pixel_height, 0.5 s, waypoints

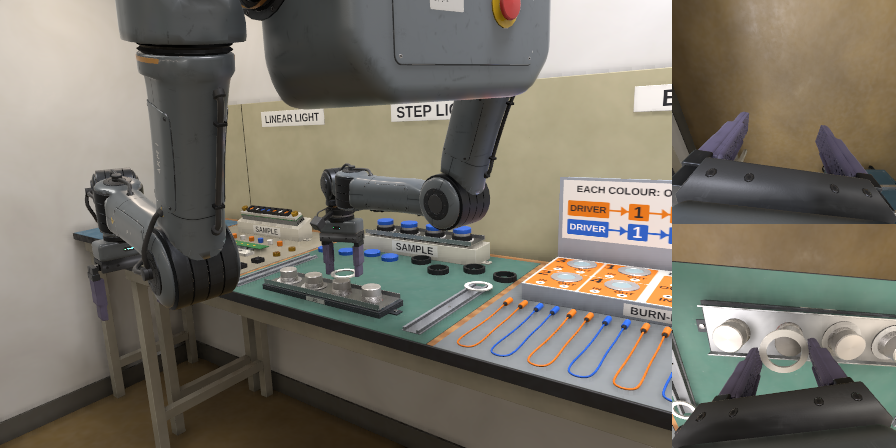R -3 373 1206, 1 100 0, -90 1 43, 65. L -385 318 894, 0 100 0, -78 0 -63, 94. Base. Camera 450, -1 21 98, 100 6 0

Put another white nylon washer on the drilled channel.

R339271072500500501496 L132303132500500500500 B500500500
